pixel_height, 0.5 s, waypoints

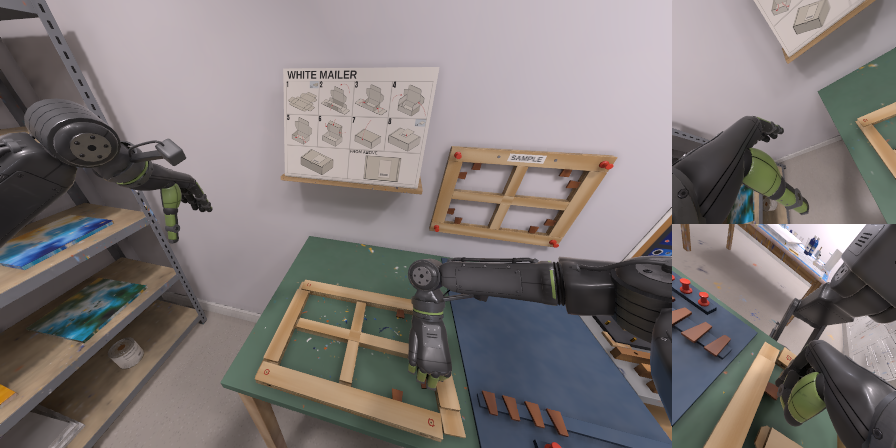R 209 540 231, 9 100 -3, -17 -1 -98, 0, tips 22 45 81, 17 48 125, 6 44 74, -10 40 67, -23 39 60. L -308 252 405, 0 100 1, -5 1 -100, 96, tips 15 12 123, 21 -106 124, 4 -106 125, -13 -107 122, -28 -104 102. Base. Camera 589, 0 54 84, 100 0 0

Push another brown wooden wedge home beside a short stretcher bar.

R454360060505522509500t500499498i500500501m500500500r500500499l500500500 L190220337500500500500 B500500500
